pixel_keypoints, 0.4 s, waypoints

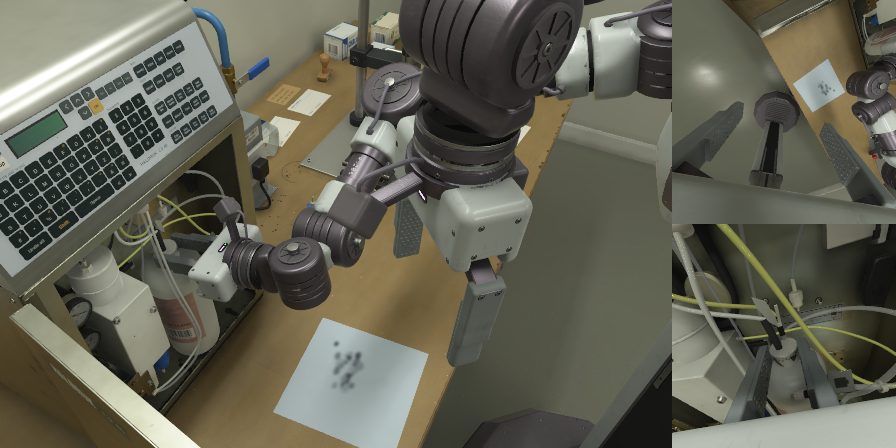R -249 37 800, -90 -12 42, 39 -64 66, 33. L 80 56 448, 0 72 70, -28 -67 69, 104. Camera 817, 1 -72 -70

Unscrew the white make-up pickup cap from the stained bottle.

R383578469324544509335532480 L621429499570521499631693499
